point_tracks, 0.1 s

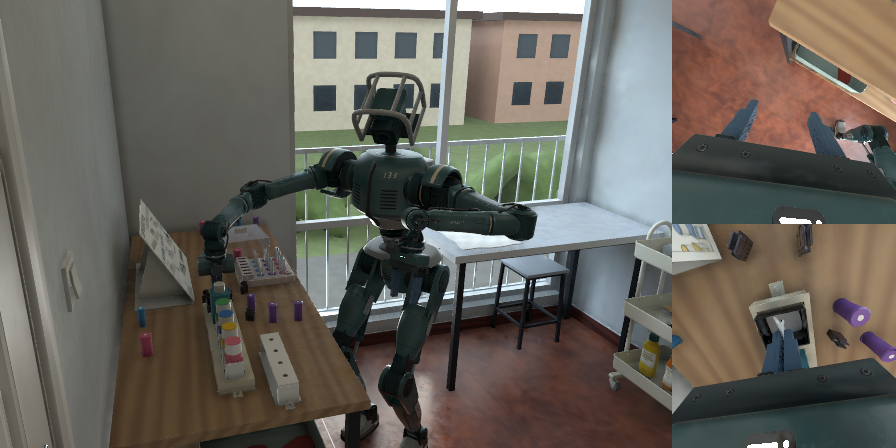R -375 219 1756, -1 95 31, 95 -8 29, 3. L 182 193 1486, -12 99 9, -55 -15 82, 70. Base. Camera 853, 1 -95 -32
0: (214.5, 256.8, 1.718)
1: (213.0, 292.5, 1.752)
2: (220.3, 291.6, 1.759)
10: (409.1, 251.0, 1.475)
11: (392.3, 290.8, 1.523)
12: (414.1, 299.3, 1.449)
base: (0.000, 0.000, 0.000)

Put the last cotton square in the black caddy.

0: (214.9, 262.8, 1.725)
1: (213.8, 298.2, 1.759)
2: (220.3, 297.4, 1.765)
